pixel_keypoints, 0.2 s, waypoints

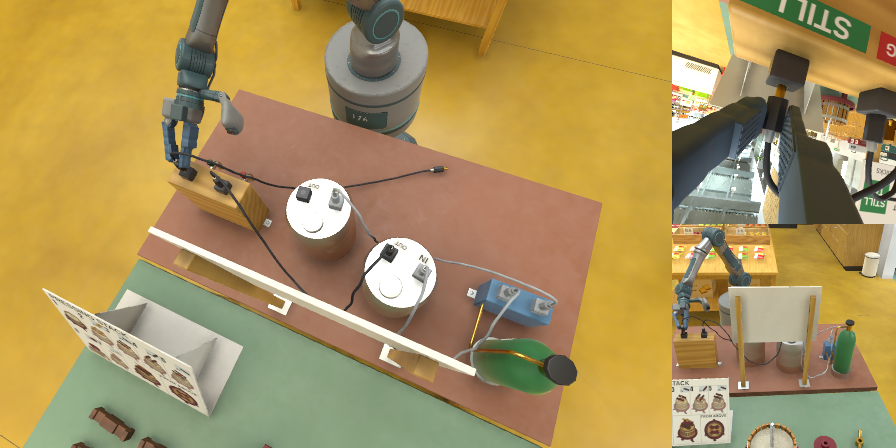R -387 -155 855, -20 96 19, 95 24 -19, 18. Base. Camera 980, -9 -33 -94

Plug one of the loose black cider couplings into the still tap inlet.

R355338510346409508352411512
